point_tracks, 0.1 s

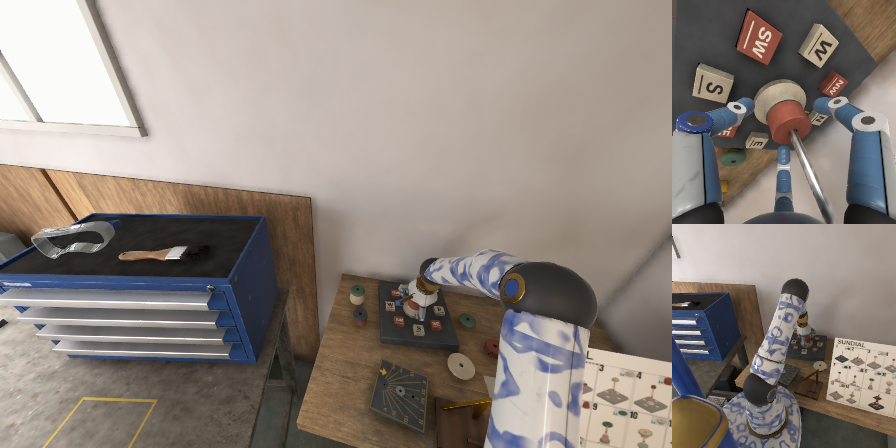R 285 278 839, 8 60 80, 10 -80 59, 76, tips 0 -46 146, 40 23 146, -41 23 147. Base. Camera 771, 0 -85 -53
0: (422.8, 288.8, 0.743)
1: (417.0, 315.5, 0.810)
2: (414.2, 288.4, 0.867)
3: (0.000, -0.046, 0.146)
4: (0.040, 0.023, 0.146)
5: (-0.041, 0.023, 0.147)
base: (0.000, 0.000, 0.000)

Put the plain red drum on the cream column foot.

0: (424.2, 286.6, 0.727)
1: (418.1, 314.3, 0.794)
2: (415.0, 286.5, 0.852)
3: (0.000, -0.047, 0.146)
4: (0.040, 0.023, 0.147)
5: (-0.041, 0.024, 0.147)
